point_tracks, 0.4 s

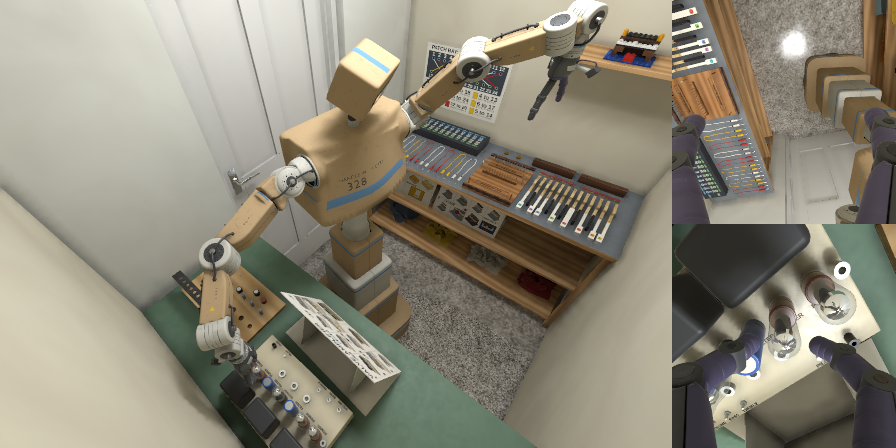R -264 464 1039, 10 63 77, -13 -76 64, 40, tips 0 -28 146, 0 28 147. L 628 -353 967, 8 66 74, -79 50 -37, 126, tips 0 75 146, 0 -74 147. Base. Camera 1227, -7 -66 -74
0: (240.8, 355.7, 0.947)
1: (252.6, 377.4, 1.020)
2: (253.2, 358.0, 1.058)
3: (0.000, -0.028, 0.146)
4: (0.000, 0.028, 0.147)
10: (563.0, 63.7, 0.878)
11: (531.2, 114.3, 0.940)
12: (558.0, 96.4, 0.994)
13: (0.000, 0.075, 0.146)
14: (0.000, -0.074, 0.147)
base: (0.000, 0.000, 0.000)

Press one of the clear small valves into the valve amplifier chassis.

0: (237.0, 336.3, 0.947)
1: (248.9, 356.6, 1.025)
2: (249.4, 344.0, 1.051)
3: (0.000, -0.021, 0.145)
4: (0.000, 0.019, 0.145)
10: (562.8, 63.6, 0.878)
11: (531.1, 114.2, 0.941)
12: (557.9, 96.3, 0.994)
